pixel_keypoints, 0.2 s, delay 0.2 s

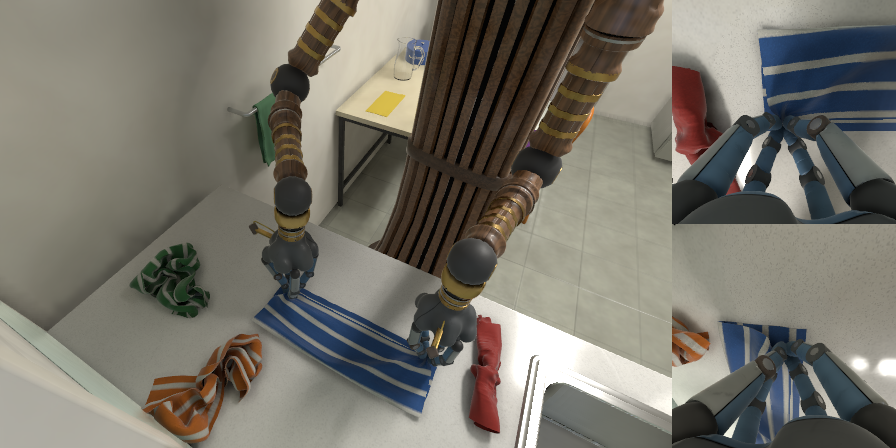R -120 163 876, -11 79 61, 96 -9 28, 0, tips 0 -5 182, 11 4 181, -1 13 181, -16 3 181. L 209 287 769, -11 79 61, -96 9 -28, 0, tips 0 11 180, 14 -2 180, 2 -9 182, -9 0 180. Camera 1701, 0 -67 -75

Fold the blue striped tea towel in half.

R455540506450591505458590505t500522488i473497482m501472482r527497483 L607637503588686504594685501t500482489i474502483m498529482r526500483
